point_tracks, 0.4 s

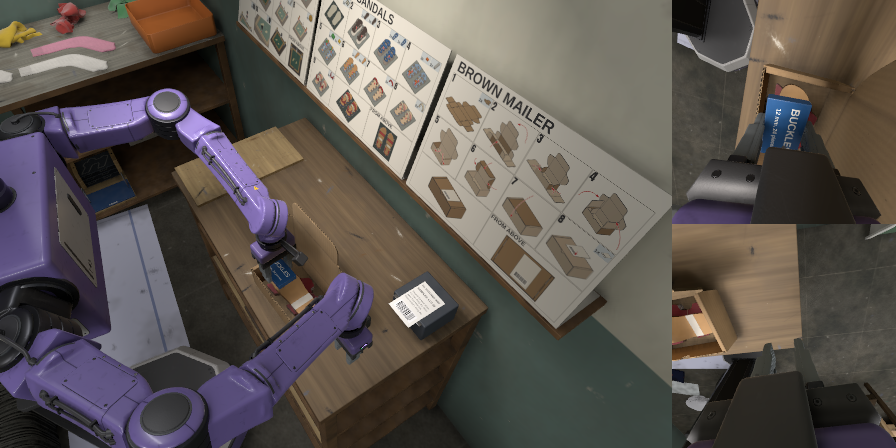R 23 259 935, 1 62 78, 60 62 -50, 29. L -145 113 1129, -1 61 79, 77 -50 39, 51. Base. Camera 1884, -1 -62 -78
0: (346.4, 322.6, 0.841)
1: (338.9, 339.9, 0.947)
2: (353.4, 358.0, 0.923)
10: (271.5, 240.2, 1.035)
11: (288.1, 260.7, 1.143)
12: (264.6, 276.2, 1.115)
base: (0.000, 0.000, 0.000)

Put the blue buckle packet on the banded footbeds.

0: (346.1, 322.2, 0.841)
1: (338.7, 339.6, 0.947)
2: (353.2, 357.7, 0.922)
10: (281.7, 249.6, 1.018)
11: (297.1, 271.2, 1.124)
12: (276.1, 284.2, 1.101)
